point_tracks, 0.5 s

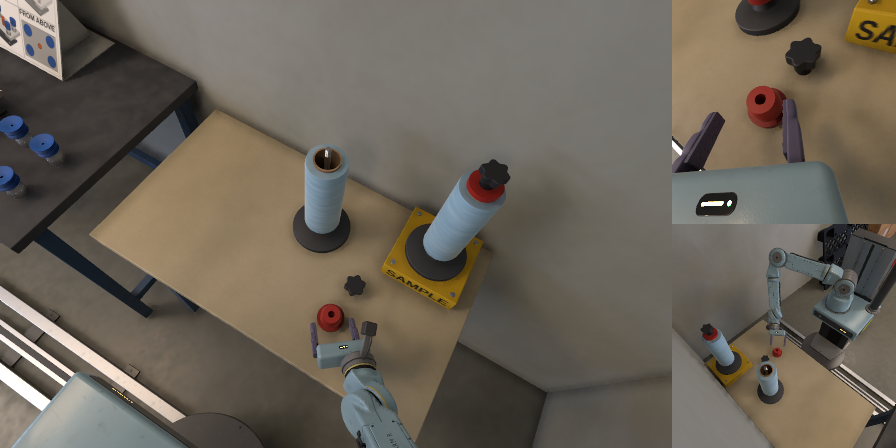R 29 219 845, -15 -59 79, 99 -9 13, 72. Camera 1648, 7 -46 -88
0: (359.7, 373.5, 0.750)
1: (327.3, 326.5, 0.839)
2: (369.0, 321.3, 0.850)

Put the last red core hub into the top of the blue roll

0: (358.5, 367.2, 0.772)
1: (327.0, 322.2, 0.861)
2: (367.7, 317.1, 0.873)
